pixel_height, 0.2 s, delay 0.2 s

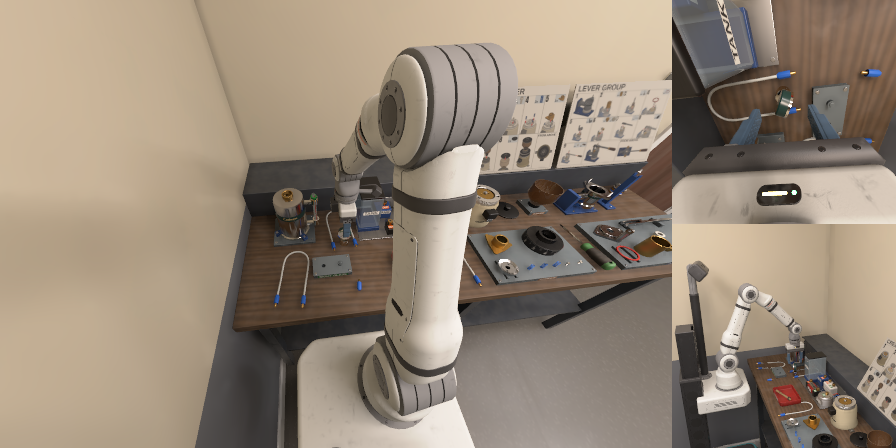R 29 557 493, 0 100 0, 10 0 -100, 67. Camera 657, 0 75 67, 100 0 0

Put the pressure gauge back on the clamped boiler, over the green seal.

R343230069501501500489
